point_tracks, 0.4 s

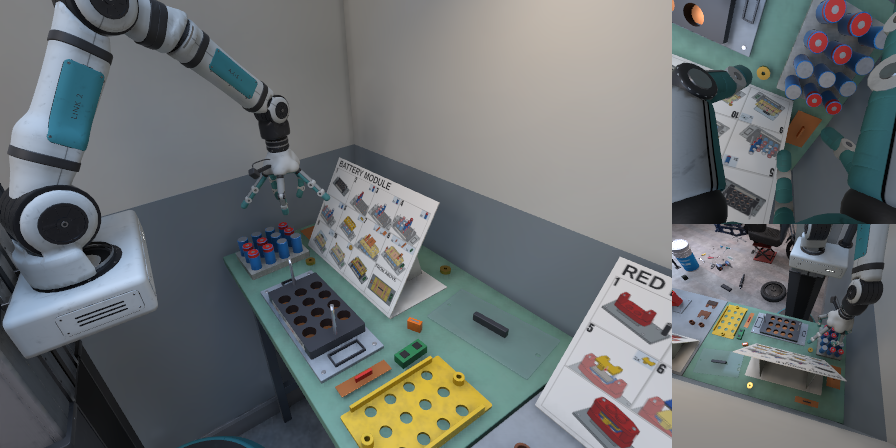R -137 -67 1053, 10 87 49, -2 -49 87, 90, tips 0 -59 147, 113 -37 129, 29 41 147, -29 41 147, -113 -37 129. Base. Camera 656, -10 -87 -49
0: (279.2, 158.7, 0.995)
1: (284.4, 208.1, 1.005)
2: (288.2, 191.2, 1.102)
3: (0.000, -0.059, 0.147)
4: (0.113, -0.037, 0.129)
5: (0.029, 0.041, 0.147)
6: (-0.029, 0.041, 0.147)
7: (-0.113, -0.037, 0.129)
base: (0.000, 0.000, 0.000)

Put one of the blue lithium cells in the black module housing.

0: (278.3, 165.9, 1.058)
1: (281.8, 209.7, 1.085)
2: (288.3, 197.9, 1.150)
3: (0.000, -0.044, 0.147)
5: (0.018, 0.025, 0.147)
6: (-0.018, 0.025, 0.147)
